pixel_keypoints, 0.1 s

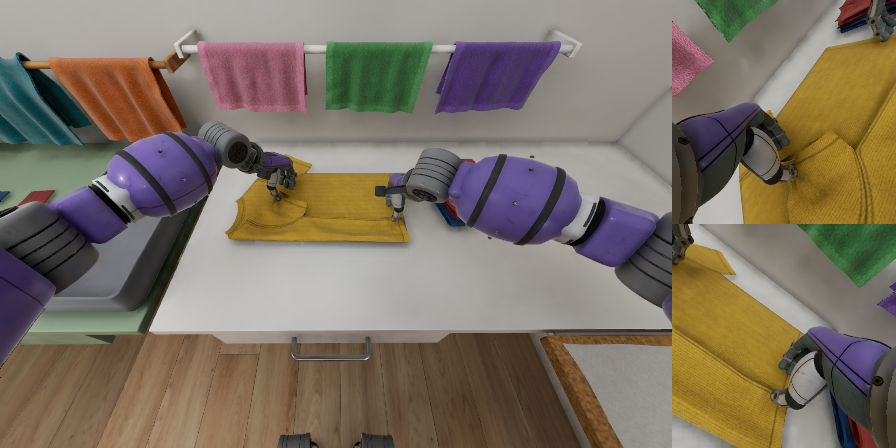R 143 -36 612, 0 63 78, 0 -78 63, 32, tips 15 23 124, 21 71 125, 4 70 125, -12 71 121. L -140 -90 654, 0 62 78, -50 68 -54, 32, tips 15 -23 124, 21 -70 125, 4 -70 125, -13 -71 122. Base. Head 0 52. Camera 1288, 0 -62 -78

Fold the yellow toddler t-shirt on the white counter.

R566407499557479495554453503t500499500i500500500m500501500r500500500 L441381502442449498456429505t500500500i500500500m500500500r500500500 E500500
